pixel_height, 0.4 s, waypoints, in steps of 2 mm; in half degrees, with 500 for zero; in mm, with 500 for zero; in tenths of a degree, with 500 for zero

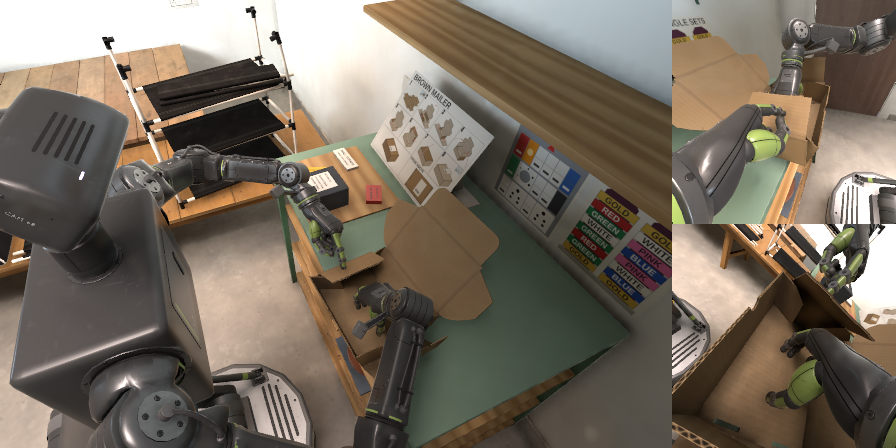R 75 814 436, 1 100 0, -47 0 89, 67, tips 15 6 125, 24 89 126, 6 87 125, -10 41 65, -21 39 58. L -40 739 560, -8 84 -53, -90 17 41, 0, tips 33 -78 94, 31 -111 121, 6 -41 64, -10 -37 58, -22 -37 54. Base. Camera 1611, -1 74 68, 100 1 0

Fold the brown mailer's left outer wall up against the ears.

R369319394497500499501t500500500i500499500m500502501r500500499l500500500 L325263426510502506500t500500501i498501500m500500500r500500501l500500500 B500500500
